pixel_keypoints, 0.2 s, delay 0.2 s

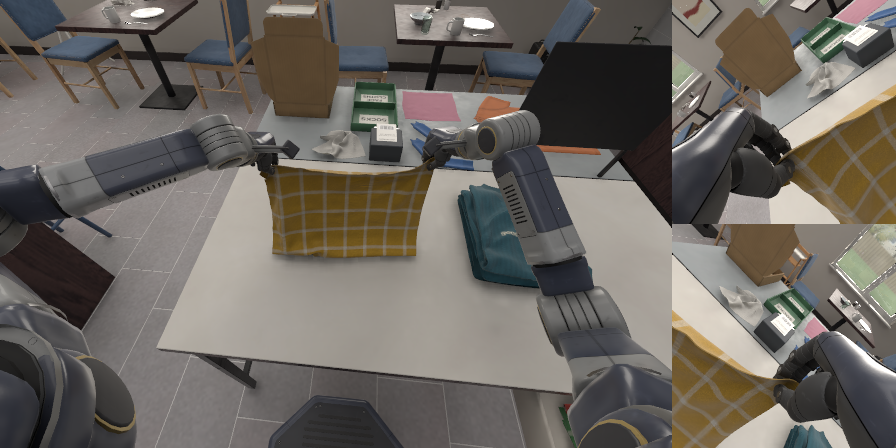R 227 -141 677, -3 47 88, -18 -87 45, 0, tips 15 46 122, 22 56 125, 4 54 124, -13 51 121, -28 53 109. L -155 -128 668, 1 46 89, -6 88 -46, 0, tips 17 -47 121, 22 -59 125, 4 -54 123, -12 -53 121, -28 -55 109. Base. Head 5 52. Camera 1511, 0 -61 -79

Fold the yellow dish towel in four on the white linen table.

R605353558589411552586401550t502512494i499490496m500496498r500500500l500501500 L425359559437417553438408552t501490495i499511496m500502499r500500500l500500500 B500500500
